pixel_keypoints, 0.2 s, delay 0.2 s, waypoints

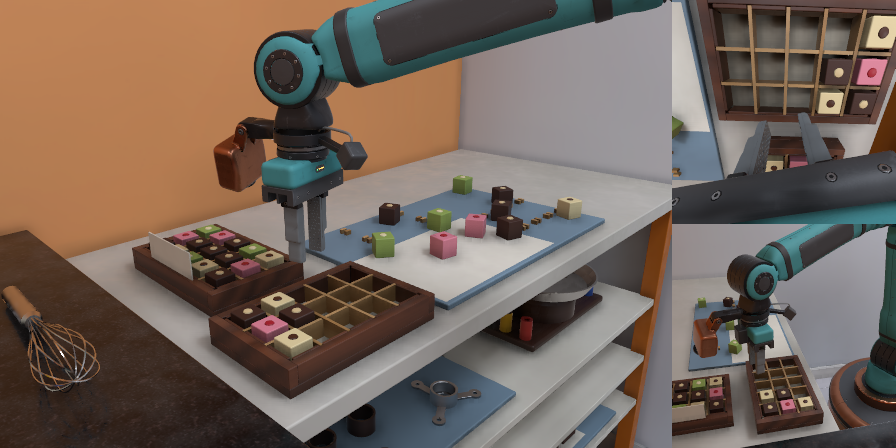R -37 29 748, 2 94 34, -53 30 -79, 34. Camera 371, -3 -94 -34

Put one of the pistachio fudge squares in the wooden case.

R510373604515488600508507597
